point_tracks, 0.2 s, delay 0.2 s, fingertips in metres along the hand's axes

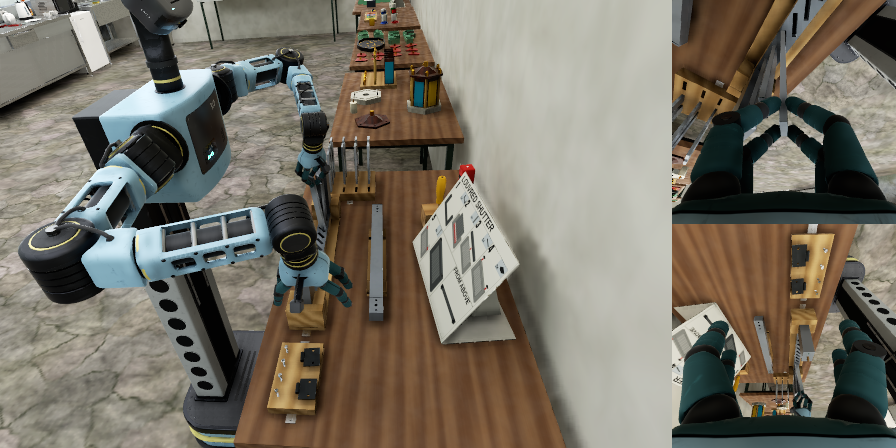R -44 129 769, 10 58 81, -99 0 12, 112, tips 19 -66 131, 19 66 131, -19 66 131, -19 -66 131. L -80 -145 1326, -7 62 78, -84 39 -39, 2, tips 19 8 131, 19 -10 130, -19 -9 131, -19 10 131. Base. Camera 892, -8 -81 -59
0: (301.1, 258.8, 0.672)
1: (346.5, 291.7, 0.761)
2: (277.7, 290.7, 0.776)
3 thumb: (0.019, -0.066, 0.131)
4 index: (0.019, 0.066, 0.131)
5 middle: (-0.019, 0.066, 0.131)
6 ring: (-0.019, -0.066, 0.131)
10: (311.4, 150.2, 1.233)
11: (307.5, 179.5, 1.322)
12: (313.3, 177.2, 1.331)
13 thumb: (0.019, 0.008, 0.131)
14 index: (0.019, -0.010, 0.130)
15 middle: (-0.019, -0.009, 0.131)
16 ring: (-0.019, 0.010, 0.131)
base: (0.000, 0.000, 0.000)

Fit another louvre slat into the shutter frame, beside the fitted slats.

0: (301.0, 258.8, 0.671)
1: (346.5, 291.7, 0.761)
2: (277.7, 290.7, 0.776)
10: (311.7, 152.3, 1.237)
11: (307.9, 181.0, 1.327)
12: (313.1, 178.9, 1.335)
13 thumb: (0.018, -0.003, 0.125)
14 index: (0.019, 0.008, 0.121)
15 middle: (-0.019, 0.010, 0.121)
16 ring: (-0.019, -0.010, 0.121)
